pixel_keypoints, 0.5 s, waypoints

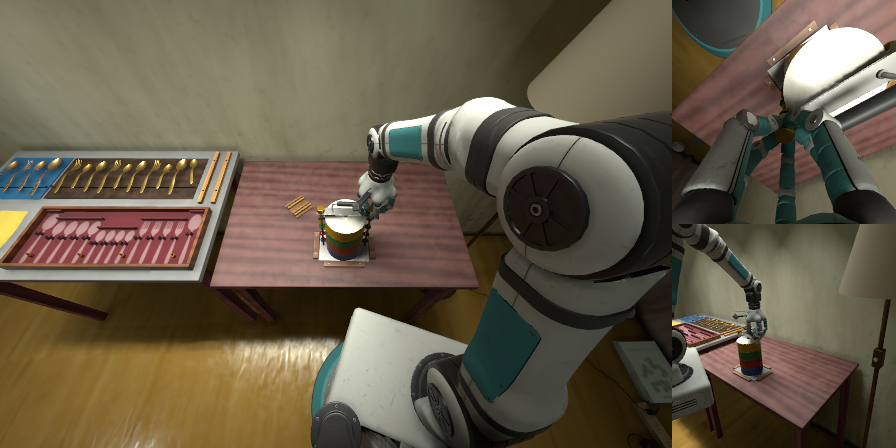R 109 -43 751, 0 54 84, 1 -84 54, 17, tips 0 -16 146, 15 -9 146, 13 11 146, -4 16 146, -15 0 146. Base. Camera 847, 0 -54 -84

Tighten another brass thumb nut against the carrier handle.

R541437498536487496534468502t500498500i502500500m501502500r499501500l499500500 B500500500
